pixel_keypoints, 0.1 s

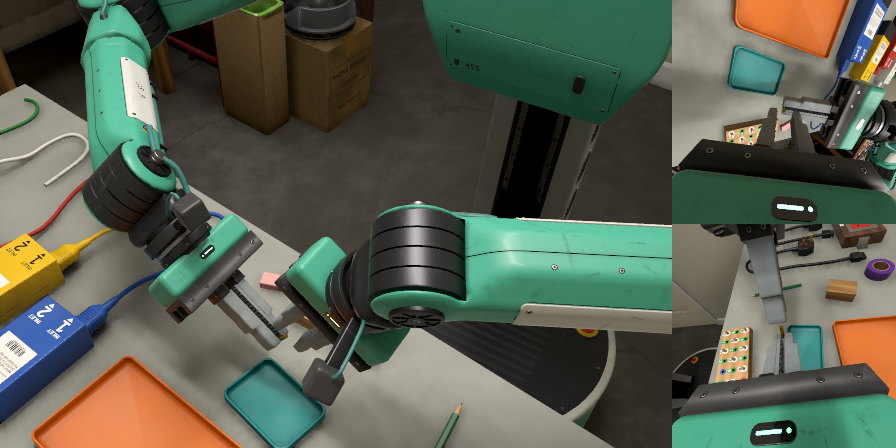R -68 114 695, 68 73 8, -55 59 -59, 4. L -39 104 660, -48 35 81, -68 -73 -8, 20. Camera 1457, 1 -71 -71

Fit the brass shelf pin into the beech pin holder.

R355537500439652498429671502 L518611502
